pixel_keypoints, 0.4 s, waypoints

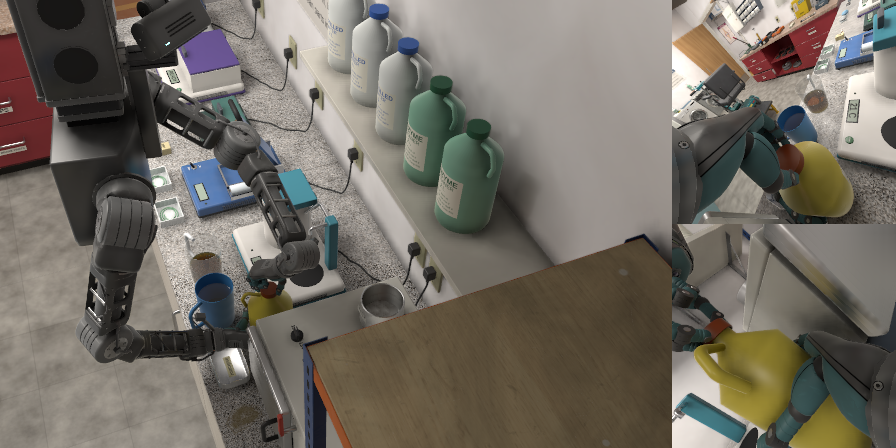R -186 261 2096, 62 -51 60, 79 45 -43, 96, tips 15 -23 117, 21 120 115, 4 115 121, -12 115 118. L -179 172 2006, -1 69 72, 92 29 -26, 37, tips 17 -20 124, 24 -72 125, 5 -71 125, -11 -43 56. Base. Camera 1813, 2 -70 -72

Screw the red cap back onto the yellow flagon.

R403677500417623500448654500t500504502i500500500m500500499r500499500 L430550500434603497431586503t504449475i496530490m500525489r500500500 B500500500
